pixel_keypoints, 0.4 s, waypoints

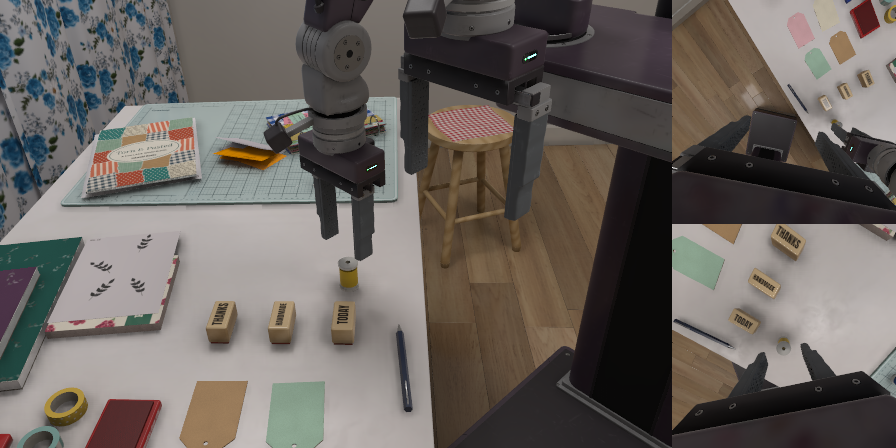R 14 20 821, 6 83 56, -65 -39 65, 58. L 120 -42 573, 7 83 55, -65 -39 66, 110. Camera 554, -6 -83 -55

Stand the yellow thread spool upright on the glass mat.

R507460538530587536494551534 L633246500575400500684471500
